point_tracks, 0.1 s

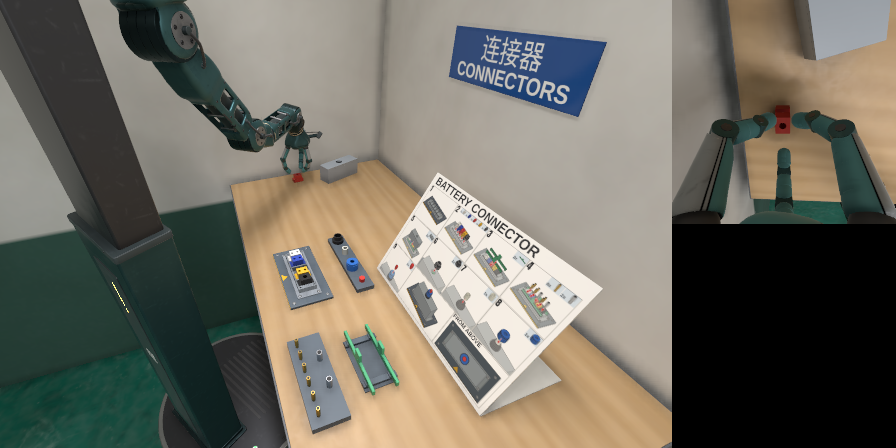R -144 -224 1353, 2 82 57, -11 57 -82, 39, tips 0 -20 153, 17 10 152, -39 22 152. Base. Camera 1432, -2 -83 -56
0: (296.2, 137.6, 1.285)
1: (300.3, 163.6, 1.377)
2: (297.4, 170.0, 1.329)
3: (0.000, -0.020, 0.153)
4: (0.017, 0.010, 0.152)
5: (-0.039, 0.022, 0.152)
base: (0.000, 0.000, 0.000)

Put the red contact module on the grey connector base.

0: (296.9, 138.2, 1.288)
1: (300.9, 164.0, 1.381)
2: (298.2, 170.5, 1.332)
base: (0.000, 0.000, 0.001)
